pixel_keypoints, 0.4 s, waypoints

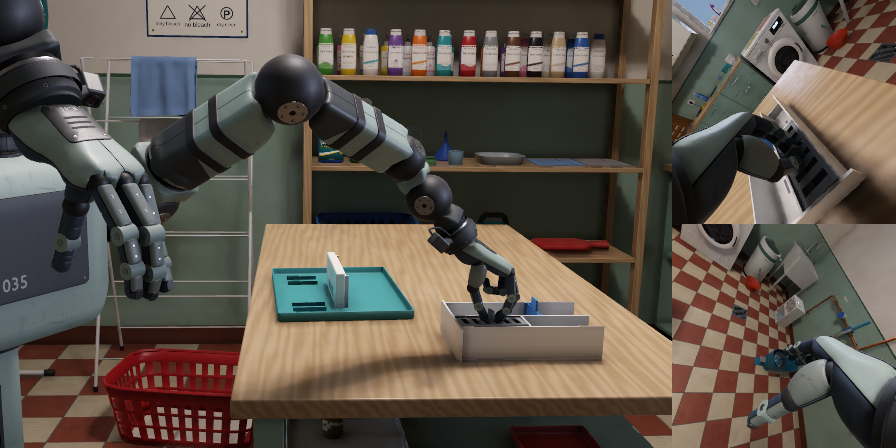R -161 32 555, -1 98 19, 84 11 -53, 81, tips 13 -10 103, 18 89 104, 3 90 105, -11 90 102. L 237 135 1192, 1 99 15, -100 1 -3, 12, tips 13 -27 104, 19 -51 105, 5 -52 105, -8 -34 55. Base. Camera 419, 1 -98 -19

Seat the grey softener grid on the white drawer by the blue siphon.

R266310500 L656512500642628499666628500t500499499i500498500m500502499r500500500 B500500500
